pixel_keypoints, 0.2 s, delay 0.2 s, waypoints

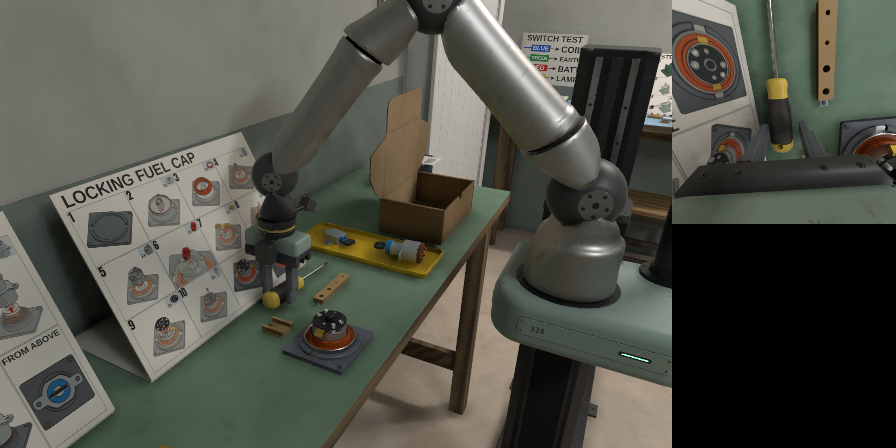R -103 123 960, -1 91 40, 86 21 -46, 42. Base. Camera 1327, 1 -91 -40

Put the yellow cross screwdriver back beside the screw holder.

R467439454453530457483541456 B500500500
